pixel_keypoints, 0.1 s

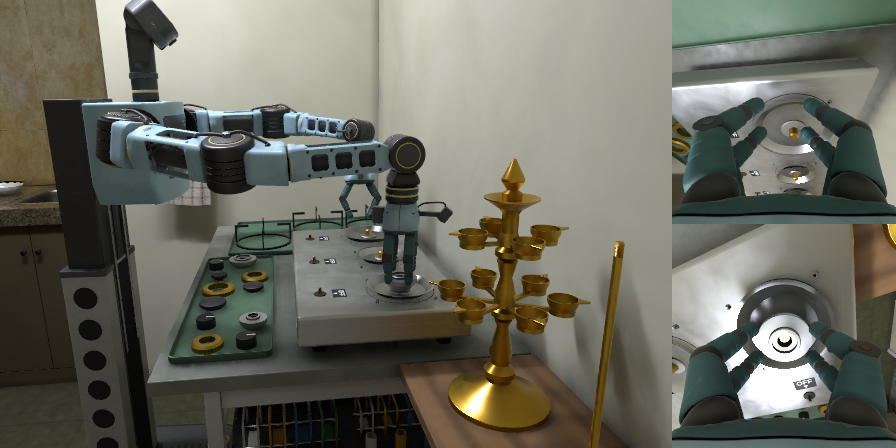R 122 88 936, 1 97 25, -22 24 -94, 51, tips 19 -33 131, 19 34 131, -19 33 131, -19 -33 131. L 66 -31 1356, 2 100 6, 100 -2 1, 40, tips 19 28 131, 19 -28 131, -19 -28 131, -19 28 131. Base. Camera 1302, -2 -97 -25

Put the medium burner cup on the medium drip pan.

R546460496548543502542563489t500494500i500506500m500507500r500493500 L522417500535482500510482500t500500500i500500500m500499500r500500500 B500500500
